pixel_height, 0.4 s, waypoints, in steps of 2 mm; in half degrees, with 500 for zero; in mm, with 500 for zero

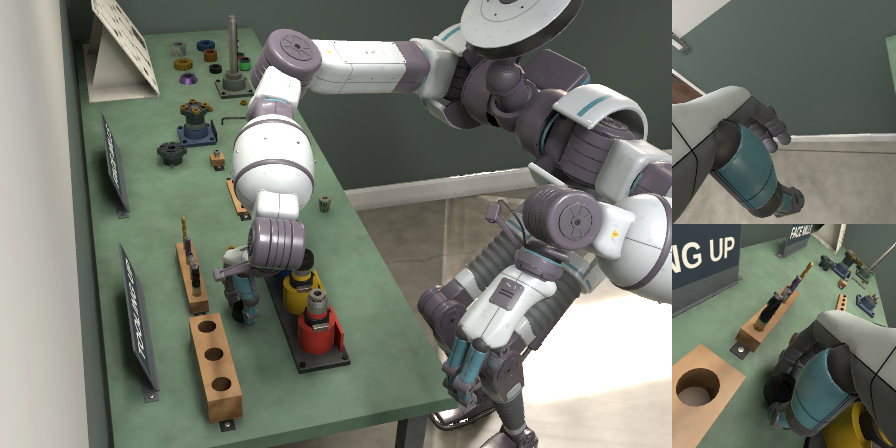R -131 1001 1165, 0 100 1, -41 0 91, 37, tips 21 29 153, 34 86 155, 9 87 154. L 235 816 820, 1 100 0, 65 0 76, 62, tips 21 -17 154, 34 -99 155, 9 -99 155. Camera 1851, 2 57 82, 100 -4 0

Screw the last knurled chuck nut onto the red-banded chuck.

R251283456499428500485t501515497i499493499m500492498 L478373518500500500501t500501500i500500500m500500500
